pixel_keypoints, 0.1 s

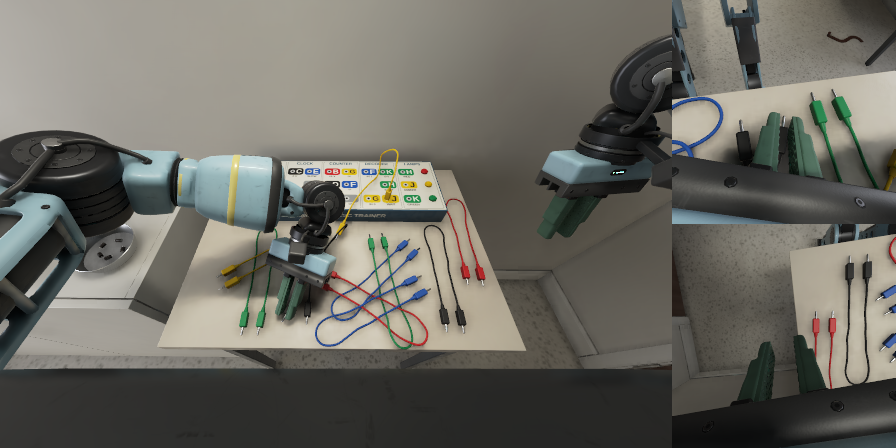R 350 8 373, 3 80 59, -100 8 -5, 22. L -91 157 432, -31 94 12, -91 -33 24, 11. Base. Head 0 54. Camera 1263, 0 -59 -81

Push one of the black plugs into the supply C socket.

R767395499 L467536512438618515459634507 B500500500
